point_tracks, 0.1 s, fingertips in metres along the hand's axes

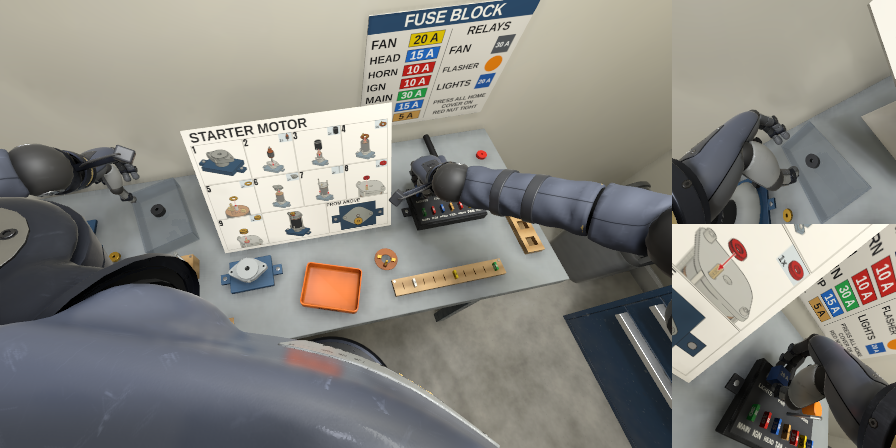R 219 -91 776, 23 37 90, -24 -88 42, 20, tips 15 29 123, 24 64 125, 7 64 125, -10 43 56, -22 42 51. L -440 -80 655, 0 45 89, 32 85 -43, 44, tips 15 -17 124, 23 -77 125, 6 -76 125, -10 -40 66, -21 -39 60. Base. Head 23 63. Camera 708, 0 -45 -89
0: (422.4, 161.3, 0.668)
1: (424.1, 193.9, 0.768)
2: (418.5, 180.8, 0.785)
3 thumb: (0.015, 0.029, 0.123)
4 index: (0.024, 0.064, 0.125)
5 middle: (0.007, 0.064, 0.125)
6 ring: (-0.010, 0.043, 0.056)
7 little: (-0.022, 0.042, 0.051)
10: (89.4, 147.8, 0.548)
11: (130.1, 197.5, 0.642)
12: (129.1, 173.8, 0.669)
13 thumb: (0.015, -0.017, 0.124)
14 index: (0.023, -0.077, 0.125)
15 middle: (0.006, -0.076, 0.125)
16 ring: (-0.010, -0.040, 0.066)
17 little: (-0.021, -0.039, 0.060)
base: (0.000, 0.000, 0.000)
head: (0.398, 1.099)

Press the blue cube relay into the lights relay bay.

0: (420.9, 164.7, 0.680)
1: (421.7, 194.5, 0.782)
2: (418.3, 186.5, 0.793)
3 thumb: (0.021, 0.070, 0.103)
4 index: (0.021, 0.041, 0.116)
5 middle: (0.005, 0.043, 0.115)
6 ring: (-0.010, 0.044, 0.056)
10: (89.8, 147.6, 0.549)
11: (130.3, 197.4, 0.642)
12: (129.3, 173.6, 0.670)
15 middle: (0.006, -0.075, 0.125)
16 ring: (-0.010, -0.040, 0.067)
head: (0.397, 1.099)
